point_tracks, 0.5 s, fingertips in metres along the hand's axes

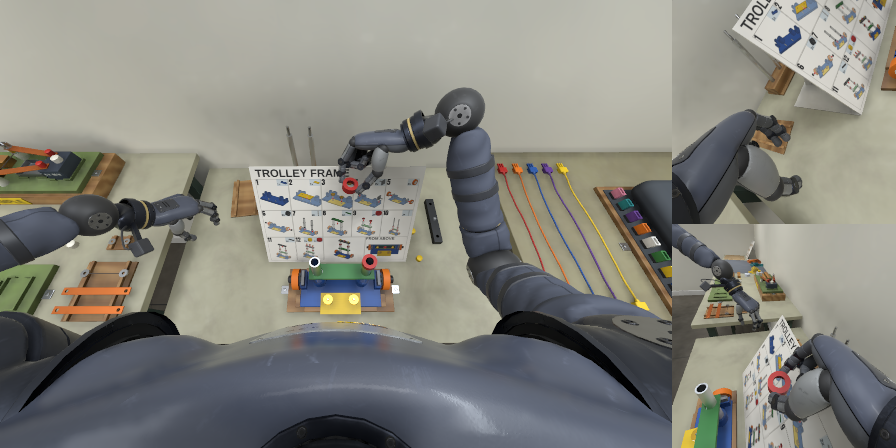R 31 -88 487, -39 73 56, -83 -54 13, 16, tips 16 24 124, 15 66 125, 7 45 63, -10 43 56, -22 42 51. L -350 11 609, 0 46 89, -65 68 -35, 50, tips 15 -14 125, 24 -79 125, 7 -80 125, -10 -40 66, -22 -39 60. Base. Head 0 63. Camera 691, 0 -45 -89
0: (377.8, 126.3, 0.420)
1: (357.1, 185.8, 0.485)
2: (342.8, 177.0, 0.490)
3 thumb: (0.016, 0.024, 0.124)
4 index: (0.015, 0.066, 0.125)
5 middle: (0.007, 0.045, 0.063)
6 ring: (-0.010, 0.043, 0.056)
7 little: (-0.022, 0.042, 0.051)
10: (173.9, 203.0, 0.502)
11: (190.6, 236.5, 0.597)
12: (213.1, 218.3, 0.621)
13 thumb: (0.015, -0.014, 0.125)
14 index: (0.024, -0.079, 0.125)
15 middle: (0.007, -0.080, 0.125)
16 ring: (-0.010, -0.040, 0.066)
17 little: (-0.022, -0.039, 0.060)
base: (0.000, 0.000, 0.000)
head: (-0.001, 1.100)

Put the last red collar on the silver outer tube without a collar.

0: (334.7, 182.4, 0.417)
1: (327.8, 235.0, 0.485)
2: (318.4, 231.7, 0.487)
3 thumb: (0.016, 0.032, 0.123)
4 index: (0.016, 0.059, 0.124)
10: (174.0, 203.0, 0.503)
11: (190.6, 236.5, 0.597)
12: (213.1, 218.2, 0.622)
14 index: (0.024, -0.080, 0.125)
17 little: (-0.021, -0.039, 0.060)
